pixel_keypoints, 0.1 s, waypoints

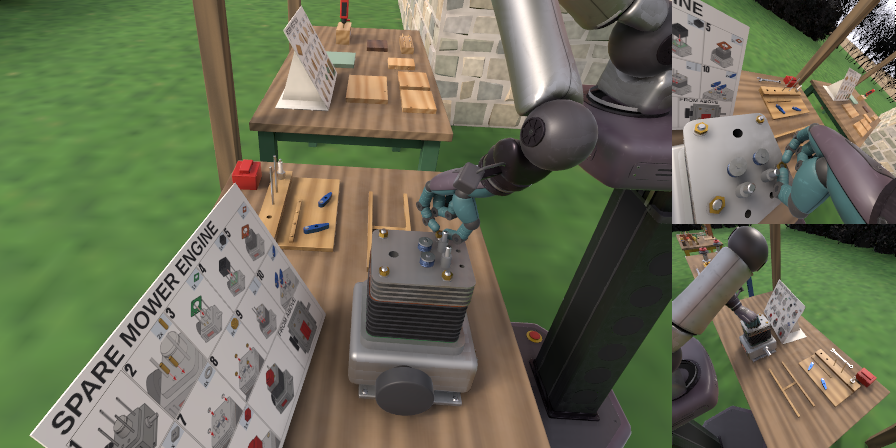R 161 18 677, -3 81 59, -56 -50 66, 1, tips 18 35 106, 19 59 109, 7 44 63, -10 41 57, -22 41 52. Base. Camera 628, 3 -81 -59

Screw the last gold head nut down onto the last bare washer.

R618412500608519504599513496t500500500i500499500m500500501r500500500l500500500 B499500500
